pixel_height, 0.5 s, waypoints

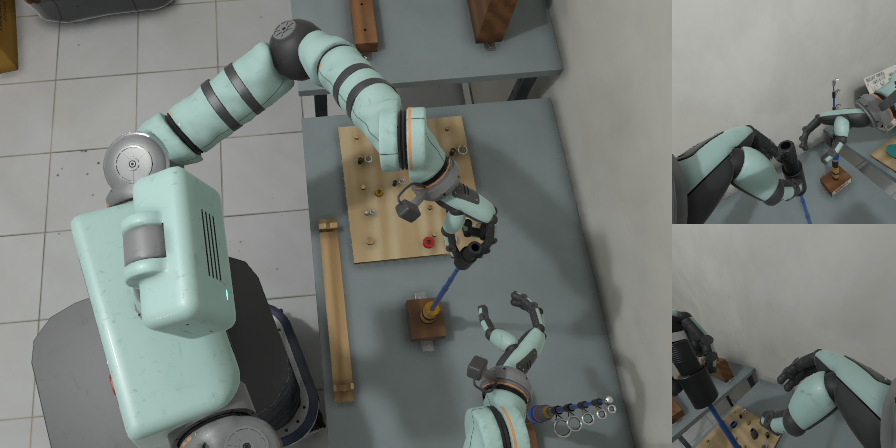R 233 895 201, -28 50 82, 95 1 32, 38, tips 13 14 104, 18 65 105, 3 65 106. L 179 839 266, 1 86 -50, -100 0 -2, 10, tips 13 -24 104, 13 -57 105, 5 -37 55. Base. Camera 1305, 0 94 34, 100 0 0

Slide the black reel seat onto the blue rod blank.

R500305410t500500500i500500500m500500500 L443287262500500500490t500494499i501506498m500500500 B500500500
